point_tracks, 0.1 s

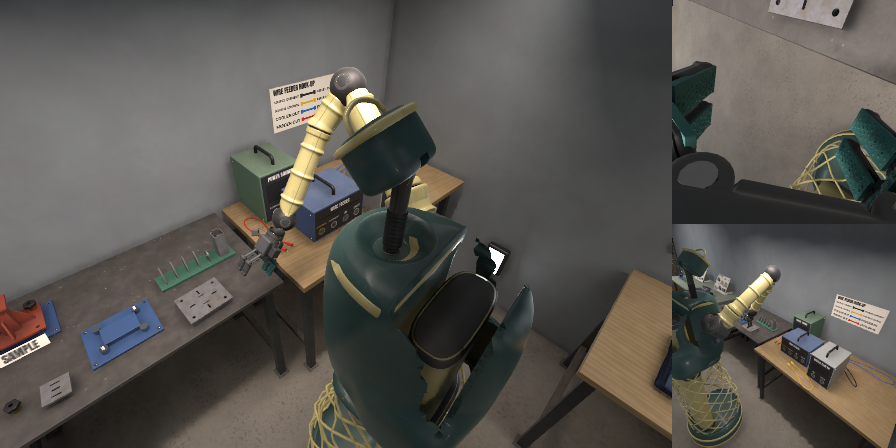R -300 174 1195, -52 83 19, 52 12 85, 112. Base. Camera 1124, 1 -77 -64
0: (268.6, 243.7, 1.172)
1: (239.1, 270.7, 1.139)
2: (265.5, 270.7, 1.251)
base: (0.000, 0.000, 0.000)

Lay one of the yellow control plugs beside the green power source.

0: (281.2, 236.9, 1.219)
1: (261.1, 268.7, 1.196)
2: (280.4, 259.6, 1.316)
